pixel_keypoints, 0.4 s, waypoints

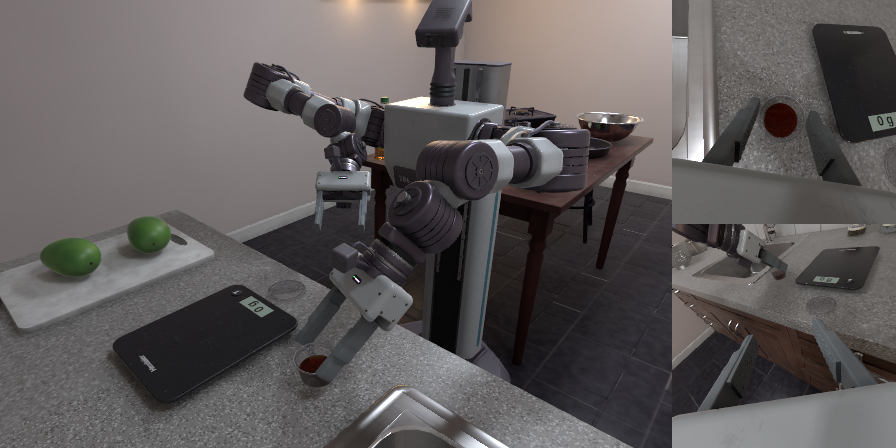R 6 4 842, -8 72 -69, -99 -2 10, 72. L -29 169 565, -62 78 2, -43 -36 83, 60. Camera 419, -3 -91 -41

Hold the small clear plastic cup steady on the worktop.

R507440500 L535580517465660519490719514
